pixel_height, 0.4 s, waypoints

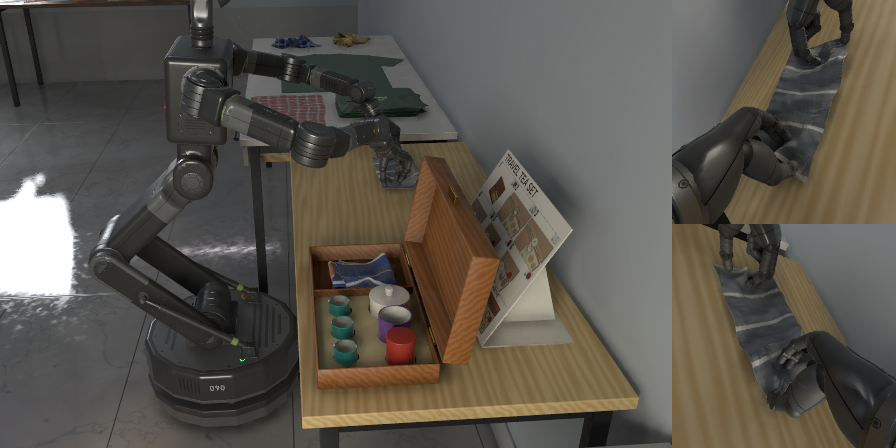R 167 854 1982, 0 100 0, 72 0 69, 45, tips 16 13 124, 23 72 125, 6 72 125, -10 40 66, -21 39 59. L 156 853 2192, 0 100 0, -79 0 61, 30, tips 15 -25 125, 24 -70 125, 6 -70 126, -10 -40 66, -21 -39 60. Base. Camera 870, 0 45 89, 100 1 0

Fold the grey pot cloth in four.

R391180014500499500499t500504501i500500499m500502499r500500500l500500500 L383154017500499500515t500508500i500493500m500492500r500500499l499500500 B500500500
